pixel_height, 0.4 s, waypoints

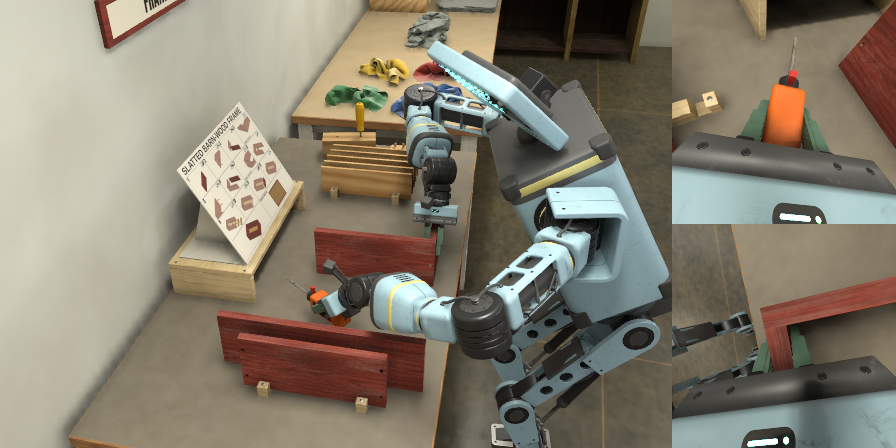R 218 1022 1424, -10 91 -41, -97 0 23, 19. L -64 1044 1243, -51 65 56, 74 1 67, 42. Base. Camera 1117, -2 55 84, 100 3 0

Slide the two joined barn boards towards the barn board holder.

R431249095499499500481 L322316033501490501490 B500500500
